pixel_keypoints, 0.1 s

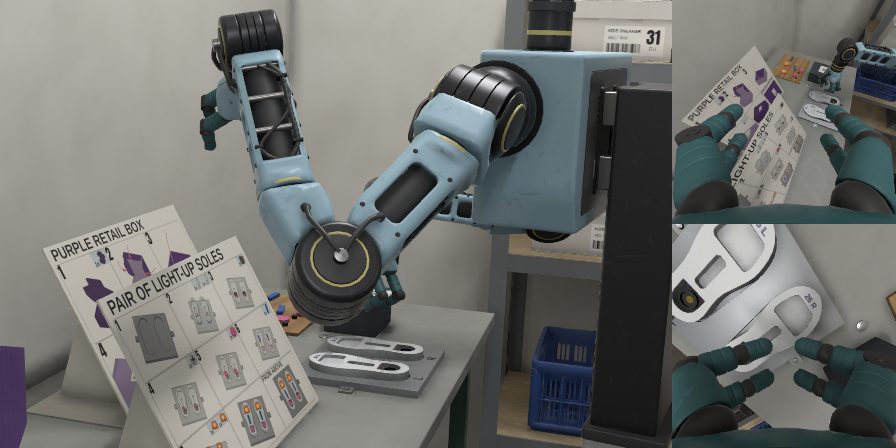R 61 165 1806, -10 99 13, -58 -16 80, 18, tips 19 -17 109, 19 17 109, -19 17 109, -19 -18 109. L -121 -127 1340, -9 40 91, 100 1 10, 85, tips 19 51 131, 19 -51 131, -19 -51 131, -19 51 131. Base. Camera 592, 3 -98 -19

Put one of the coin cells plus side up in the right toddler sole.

R510536523512633522495625522t500500501i500500500m500500500r500500500 L413293500452363500372361500t500500500i500500500m500500500r500500500 B500500500
